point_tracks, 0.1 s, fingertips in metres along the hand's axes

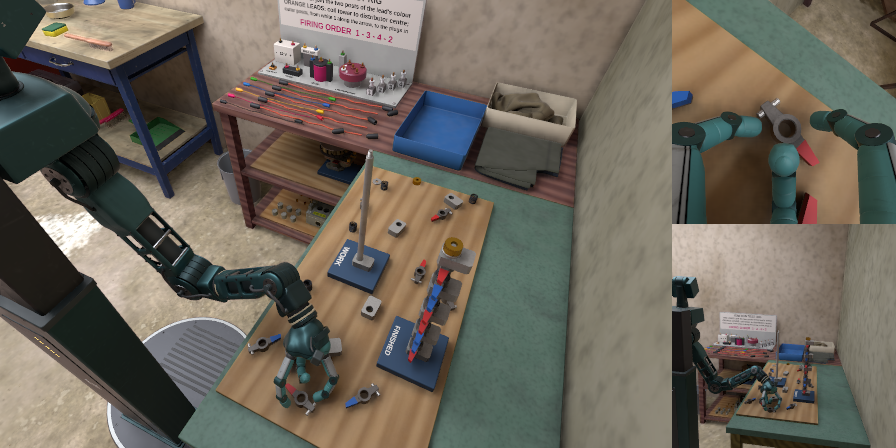R -72 357 791, -11 99 8, -97 -12 23, 46, tips 0 -33 144, 33 19 152, 19 -11 99. Base. Camera 842, 2 -68 -73
0: (306.3, 337.6, 0.782)
1: (315.5, 396.5, 0.784)
2: (285.9, 389.5, 0.799)
3 thumb: (0.000, -0.033, 0.144)
4 index: (0.033, 0.019, 0.152)
5 middle: (0.019, -0.011, 0.099)
base: (0.000, 0.000, 0.000)

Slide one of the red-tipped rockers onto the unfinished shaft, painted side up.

0: (306.2, 337.5, 0.782)
1: (314.0, 396.1, 0.784)
2: (287.2, 389.7, 0.798)
3 thumb: (0.000, -0.022, 0.143)
4 index: (0.029, 0.017, 0.154)
5 middle: (0.019, -0.010, 0.099)
